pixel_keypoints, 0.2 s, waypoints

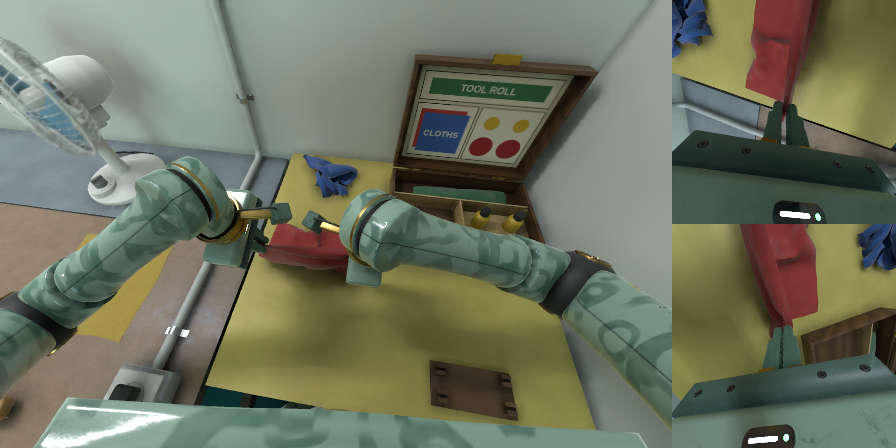R 42 63 494, -4 27 96, 14 -95 28, 2. L -140 37 490, 13 31 94, -15 94 -29, 8. Base. Head 3 54. Camera 1329, 0 -58 -81

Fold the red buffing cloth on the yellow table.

R531541506521567503521554501 L390511506421550502425534501 B500500500 E501500
